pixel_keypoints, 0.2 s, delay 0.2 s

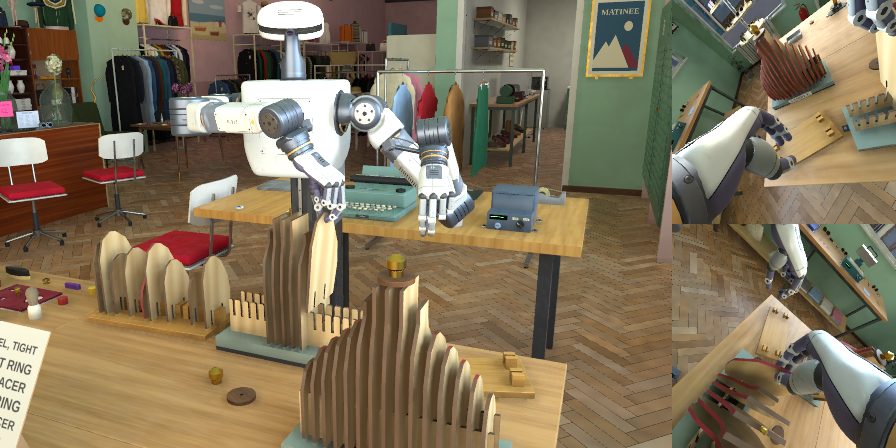R -25 -20 1274, -8 95 31, 94 17 -28, 2, tips 15 41 124, 22 59 126, 4 57 125, -10 40 67, -22 39 60. L 198 8 1304, 1 97 26, 10 -26 96, 23, tips 15 -28 124, 23 -66 126, 6 -66 125, -10 -40 66, -21 -39 59. Base. Camera 637, -1 -97 -26

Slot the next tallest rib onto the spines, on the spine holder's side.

R492410503485490502491492504t499507498i500497499m500497499r500500500l500500499 L590424500588499502589508498t500501500i499500500m500500500r500500501l500500500 B500500500
